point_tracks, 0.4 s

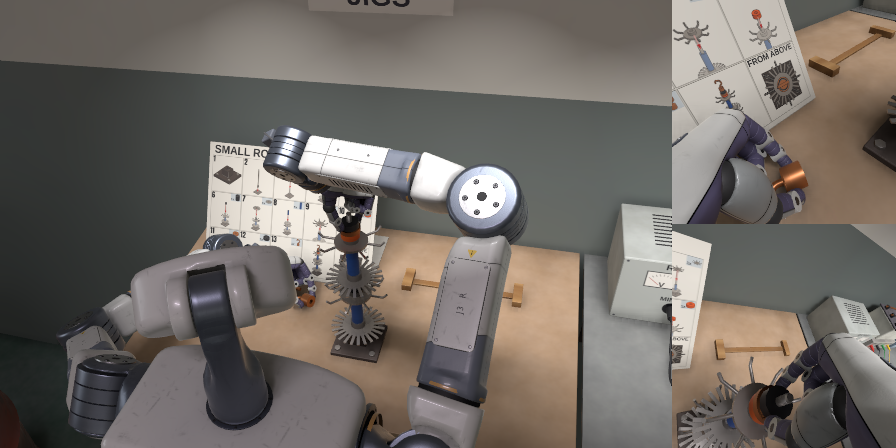R 24 -7 1190, 8 77 63, 83 -41 39, 15, tips 14 26 124, 18 67 126, 6 45 62, -10 43 56, -22 42 51. L -69 166 1487, 48 85 20, -67 51 -54, 12, tips 16 -28 124, 16 -64 126, 7 -45 63, -10 -43 56, -22 -42 51. Base. Camera 1075, -8 -78 -63
0: (343.4, 164.1, 1.114)
1: (340.4, 222.9, 1.183)
2: (356.3, 215.0, 1.196)
3: (0.014, 0.026, 0.124)
4: (0.018, 0.067, 0.126)
5: (0.006, 0.045, 0.062)
6: (-0.010, 0.043, 0.056)
7: (-0.022, 0.042, 0.051)
10: (277.9, 251.8, 1.463)
11: (299.5, 300.5, 1.479)
12: (309.4, 292.5, 1.496)
13: (0.016, -0.028, 0.124)
14: (0.016, -0.064, 0.126)
15: (0.007, -0.045, 0.063)
16: (-0.010, -0.043, 0.056)
17: (-0.022, -0.042, 0.051)
base: (0.000, 0.000, 0.000)

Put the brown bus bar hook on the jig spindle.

0: (343.0, 164.1, 1.114)
1: (336.8, 224.4, 1.180)
2: (359.2, 213.6, 1.199)
3: (0.014, 0.013, 0.124)
4: (0.016, 0.080, 0.126)
5: (0.006, 0.044, 0.065)
6: (-0.010, 0.041, 0.058)
7: (-0.022, 0.041, 0.053)
10: (277.7, 251.7, 1.463)
11: (301.2, 298.9, 1.482)
12: (307.4, 293.9, 1.492)
13: (0.017, -0.045, 0.119)
14: (0.018, -0.047, 0.120)
16: (-0.010, -0.043, 0.055)
17: (-0.021, -0.042, 0.051)
